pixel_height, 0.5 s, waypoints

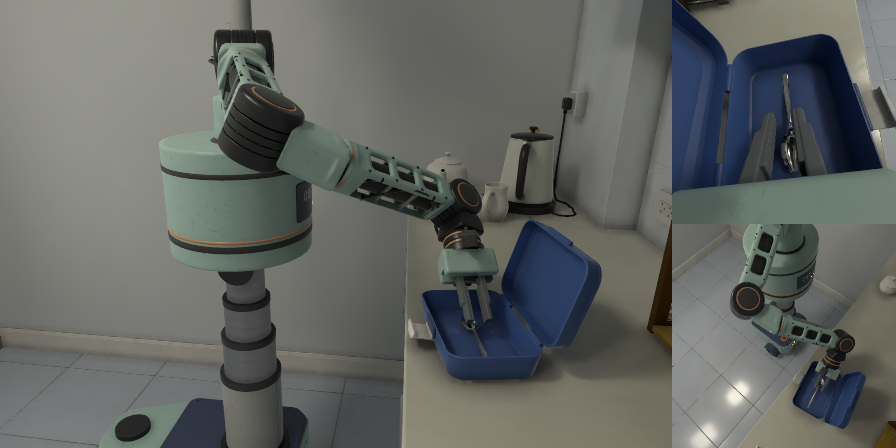R 226 397 683, 5 63 -78, -100 0 -7, 18. Camera 431, 0 32 95, 100 0 0

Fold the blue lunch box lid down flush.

R480252111498488500538
